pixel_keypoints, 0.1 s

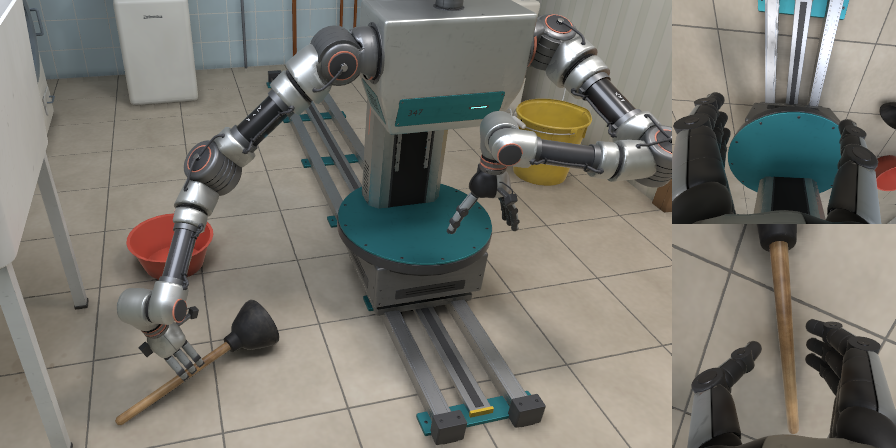R -369 330 1463, 22 66 72, 67 43 -60, 52, tips 0 -36 145, 23 33 147, 0 34 146, -23 33 147. L 342 -1 1415, -3 83 56, -97 12 -23, 126, tips 0 76 145, 23 -74 147, 0 -74 147, -23 -74 147. Base. Camera 1187, 3 -83 -56

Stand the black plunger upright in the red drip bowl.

R332672514345699511359720515t500505500i500495500m500495500r500495500 L652432500 B500500500
